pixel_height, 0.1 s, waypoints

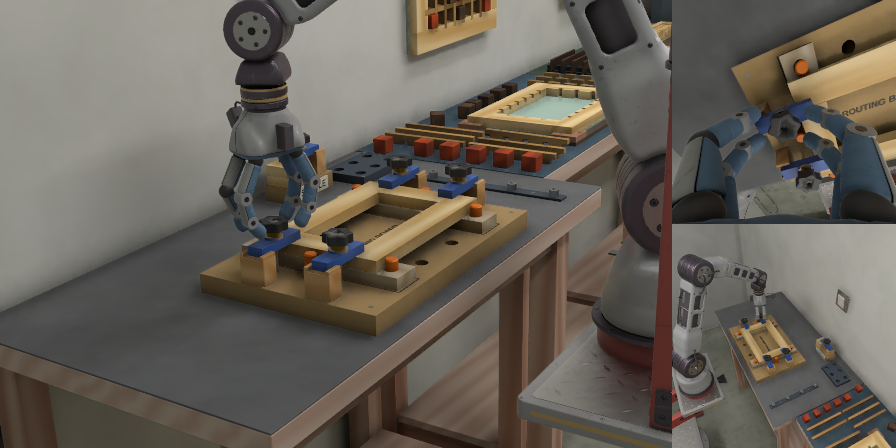R -104 455 1297, 0 100 0, 81 1 59, 48, tips 18 -33 147, 18 31 147, -18 31 147, -18 -31 147. Base. Camera 531, -2 34 94, 100 5 0

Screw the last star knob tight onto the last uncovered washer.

R275197101500500500514t500494500i500508500m500507500r500491500 B500500500
